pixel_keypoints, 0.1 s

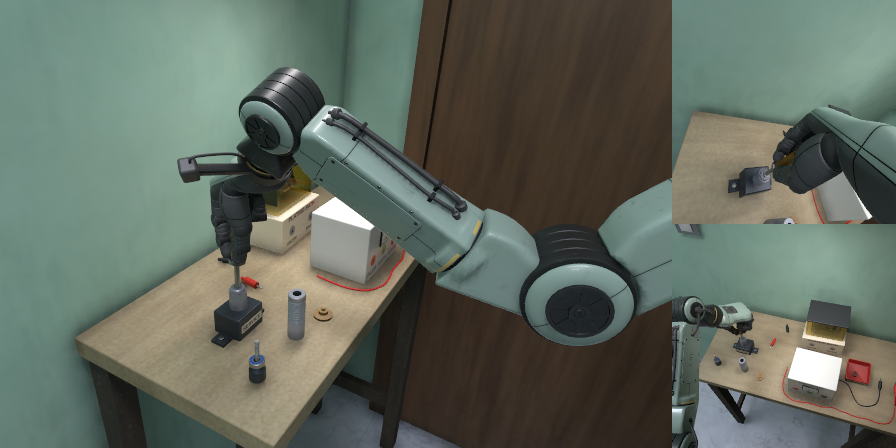R -144 37 665, -7 89 46, -45 -44 78, 3, tips 20 44 148, 30 66 150, 8 66 148, -13 52 68. Camera 484, 6 -89 -45

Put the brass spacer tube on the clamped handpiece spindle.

R398445516403562516399553511t501513496i498493497m500495498r500500500
